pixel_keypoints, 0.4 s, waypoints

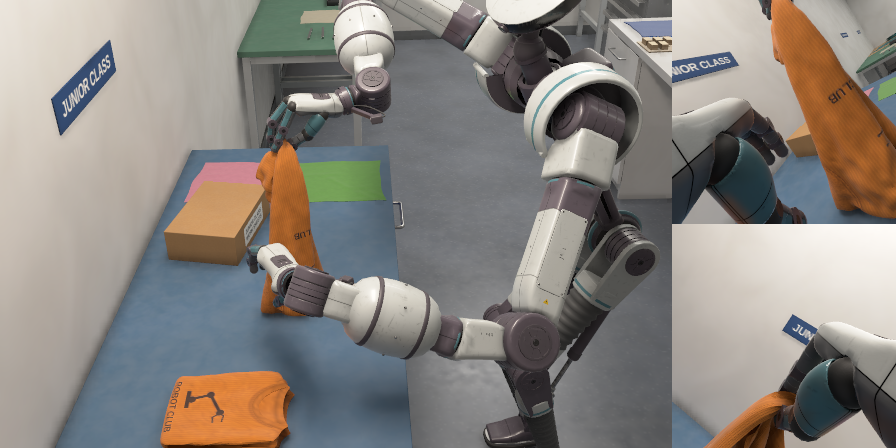R -128 -177 1673, -60 76 24, -75 -44 -50, 0, tips 17 43 153, 26 64 155, 6 63 155. L -146 129 1624, -28 47 84, 46 83 -32, 70, tips 21 -13 154, 30 -103 155, 6 -103 155. Base. Camera 1892, -4 -86 -51

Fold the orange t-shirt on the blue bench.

R473331531449398534442393534t507530489i503480492m501490495 L445551500443614499424558501t500500500i500500500m500500500
